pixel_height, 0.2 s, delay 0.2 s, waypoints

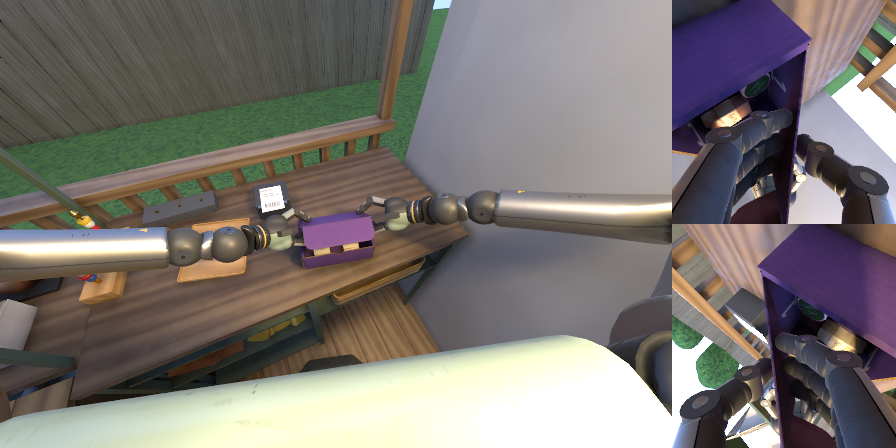R 76 529 422, -81 50 29, 14 67 -73, 5, tips 0 -16 144, 23 2 147, 0 6 147, -23 10 144. L -83 527 390, 64 50 59, -15 -66 73, 5, tips 0 16 144, 23 -2 147, 0 -6 146, -23 -11 144. Base. Head -7 53. Camera 657, 0 80 60, 100 0 0

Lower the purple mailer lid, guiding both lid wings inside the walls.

R360213136487500497516t500491500i500510499m500513499r500512501 L306221137487500497517t500510500i500489499m500486500r500488501 B500500500 E499501
